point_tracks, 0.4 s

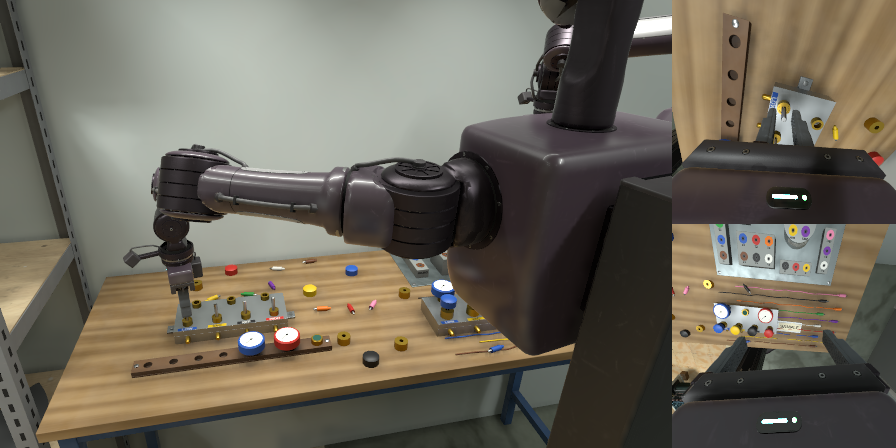R 470 -133 1071, -1 91 42, 93 -15 34, 110. L -330 184 1009, -1 91 42, -37 -40 84, 22. Base. Camera 673, 1 -91 -42
0: (547.1, 114.3, 1.021)
1: (514.6, 169.2, 1.049)
2: (557.9, 163.1, 1.094)
10: (177.0, 258.9, 0.958)
11: (183.7, 301.5, 1.026)
12: (185.5, 311.9, 0.991)
base: (0.000, 0.000, 0.000)

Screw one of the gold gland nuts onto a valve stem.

0: (547.3, 114.3, 1.020)
1: (514.8, 169.3, 1.049)
2: (558.1, 163.2, 1.093)
10: (197.3, 239.9, 0.955)
11: (202.1, 281.4, 1.032)
12: (206.0, 296.4, 0.979)
